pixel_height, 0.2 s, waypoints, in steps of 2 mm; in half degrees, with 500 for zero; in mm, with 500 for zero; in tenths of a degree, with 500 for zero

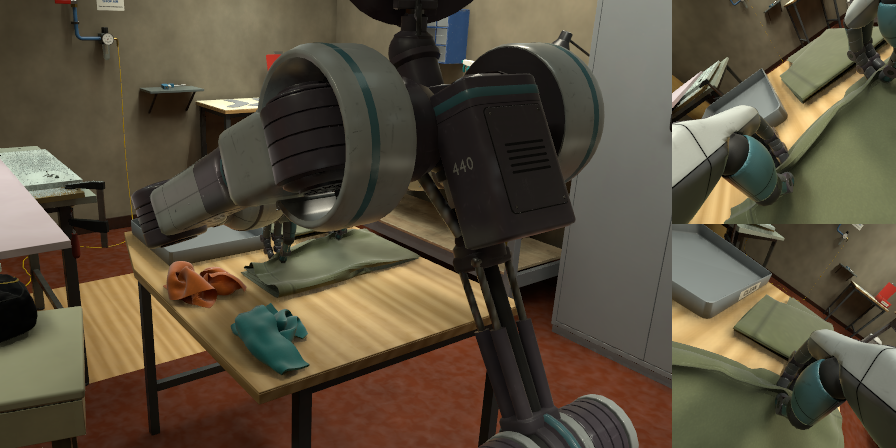R 20 622 1817, 0 100 0, -56 0 83, 8, tips 23 48 149, 30 74 152, 6 80 153. L -136 625 1639, 0 100 1, 56 1 -83, 13, tips 22 -44 151, 30 -75 153, 6 -80 153. Base. Camera 1372, 1 31 95, 100 -3 0

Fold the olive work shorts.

R336233375500500500492t502515494i500489496m500492498 L279254373500500500487t501484494i500511496m500508498
